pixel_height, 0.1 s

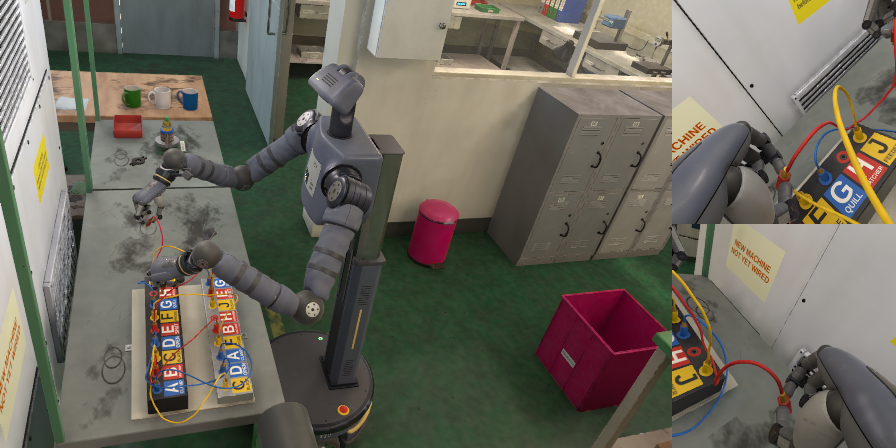R -447 1064 1468, 5 97 -25, -70 -15 -70, 2, tips 18 34 107, 19 57 108, 7 45 63, -10 43 56, -22 41 51. L -332 1067 1193, -14 97 17, 98 16 -10, 2, tips 17 -34 107, 18 -57 109, 6 -45 62, -10 -43 56, -22 -42 51. Base. Camera 1237, 8 55 83, 99 -14 0

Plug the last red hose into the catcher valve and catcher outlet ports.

R148228173492499493498t501511494i502490494m500500500r500500500l500500500 L174284169516507504498t504474482i506524482m500499499r500500500l500500499
